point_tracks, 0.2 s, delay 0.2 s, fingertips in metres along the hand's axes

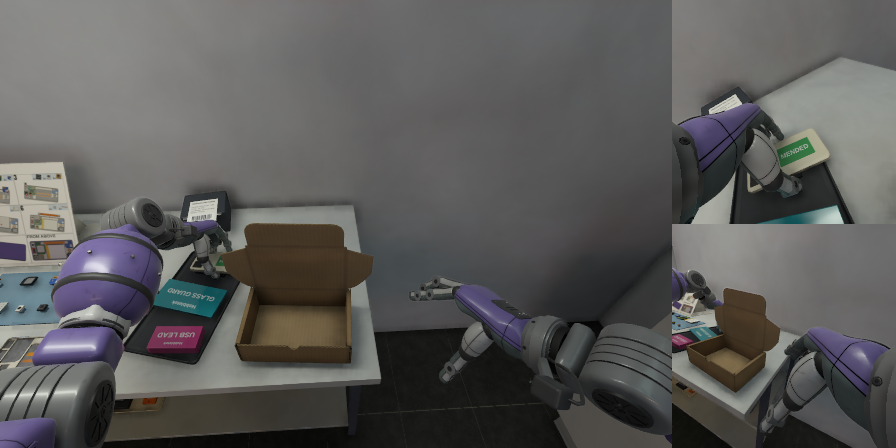R 141 159 466, -50 56 66, -19 -82 54, 96, tips 15 -12 123, 21 106 124, 4 106 125, -13 107 122. L -255 81 708, 26 77 59, -8 62 -78, 45, tips 15 -6 124, 15 -88 126, 6 -44 75, -10 -40 66. Base. Camera 549, 0 -76 -65
0: (499.7, 298.6, 0.387)
1: (445.8, 373.7, 0.434)
2: (417.5, 294.3, 0.497)
3 thumb: (0.015, -0.012, 0.123)
4 index: (0.021, 0.106, 0.124)
5 middle: (0.004, 0.106, 0.125)
6 ring: (-0.013, 0.107, 0.122)
10: (193.0, 217.3, 0.638)
11: (215.4, 269.9, 0.683)
12: (225.9, 249.1, 0.733)
13 thumb: (0.015, -0.006, 0.124)
14 index: (0.015, -0.088, 0.126)
15 middle: (0.006, -0.044, 0.075)
16 ring: (-0.010, -0.040, 0.066)
base: (0.000, 0.000, 0.000)

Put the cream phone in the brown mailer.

0: (499.5, 298.7, 0.387)
1: (445.6, 373.9, 0.434)
2: (417.3, 294.4, 0.497)
10: (192.9, 217.1, 0.637)
11: (216.0, 268.2, 0.686)
12: (225.1, 250.2, 0.730)
13 thumb: (0.015, -0.012, 0.125)
14 index: (0.015, -0.084, 0.126)
16 ring: (-0.010, -0.041, 0.066)
